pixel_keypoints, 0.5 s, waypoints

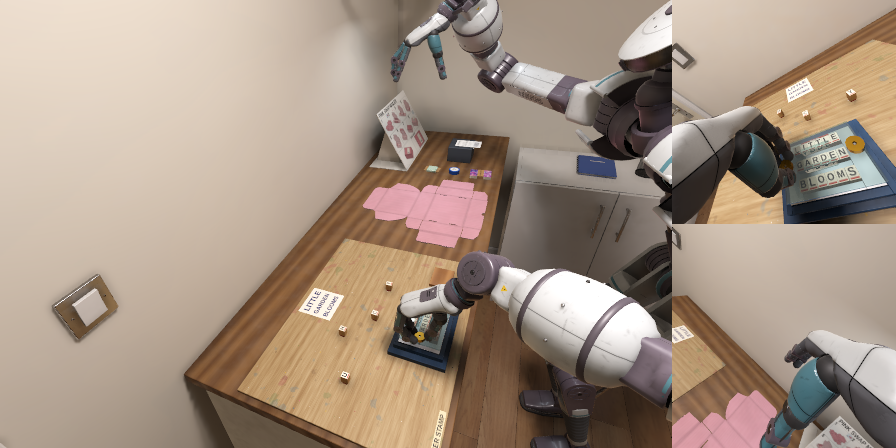R 261 -467 1135, 8 83 56, -98 -4 19, 119, tips 21 -14 152, 30 130 154, 6 130 155. L 197 260 856, 8 83 55, 97 6 -24, 12, tips 24 -38 153, 34 -72 155, 8 -70 154. Base. Camera 1644, -8 -83 -56

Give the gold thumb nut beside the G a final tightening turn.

R584213501604275501559278501 L583608502586664502577661501t492474490i497512496m500509496
